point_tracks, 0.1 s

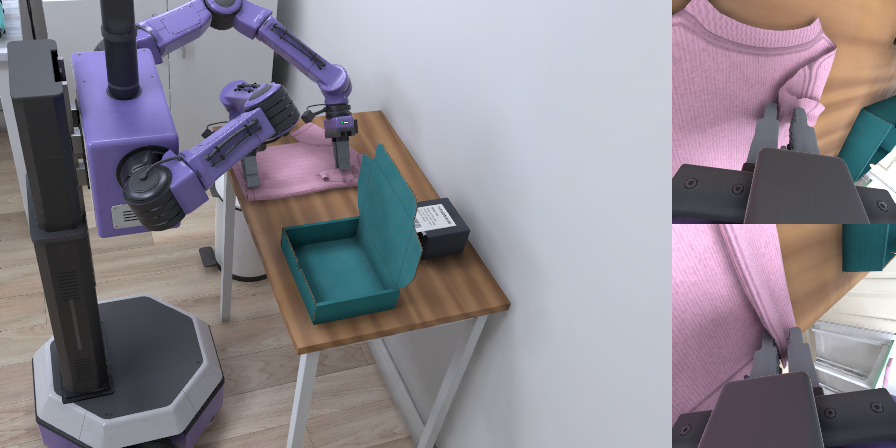R -203 -98 1737, 16 98 -8, 31 -13 -94, 13. L 17 -149 1840, 10 99 12, 33 8 -94, 15. Base. Camera 1151, 13 -73 -67
0: (243.5, 133.8, 1.746)
1: (249.7, 183.4, 1.752)
2: (252.5, 181.0, 1.721)
10: (337.1, 117.5, 1.825)
11: (344.1, 164.7, 1.823)
12: (339.4, 164.6, 1.856)
base: (0.000, 0.000, 0.000)

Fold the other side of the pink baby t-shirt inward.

0: (243.2, 133.6, 1.746)
1: (249.4, 183.2, 1.752)
2: (252.1, 180.7, 1.721)
10: (337.2, 117.0, 1.824)
11: (344.2, 164.3, 1.822)
12: (339.5, 164.2, 1.855)
